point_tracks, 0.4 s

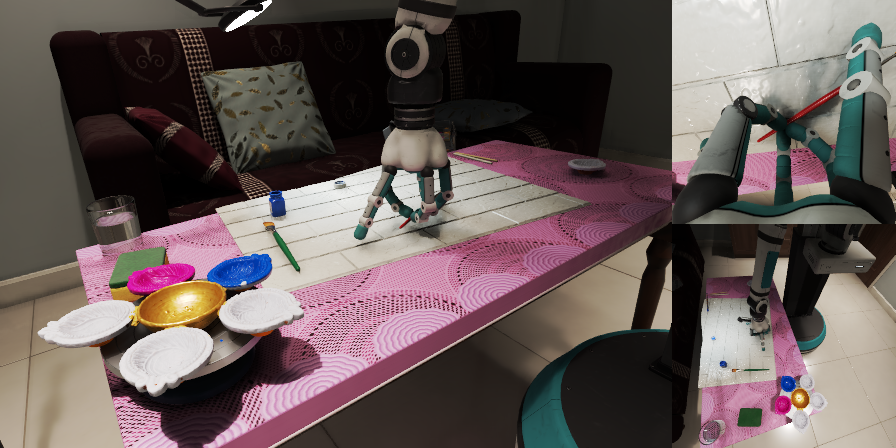R 126 -10 712, 6 92 39, 78 21 -60, 3, tips 0 -8 133, 101 -33 139, 6 8 133, -7 9 134, -101 -33 139. Camera 303, -6 -92 -39
0: (413.1, 144.1, 0.665)
1: (406.0, 215.7, 0.719)
2: (418.6, 218.5, 0.705)
3: (0.000, -0.008, 0.133)
4: (0.101, -0.033, 0.139)
5: (0.006, 0.008, 0.133)
6: (-0.007, 0.009, 0.134)
7: (-0.101, -0.033, 0.139)

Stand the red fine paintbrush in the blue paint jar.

0: (413.3, 128.1, 0.655)
1: (407.0, 202.1, 0.708)
2: (418.0, 204.3, 0.696)
3: (0.000, -0.004, 0.130)
4: (0.100, -0.032, 0.140)
5: (0.003, 0.004, 0.129)
6: (-0.003, 0.004, 0.130)
7: (-0.095, -0.030, 0.143)
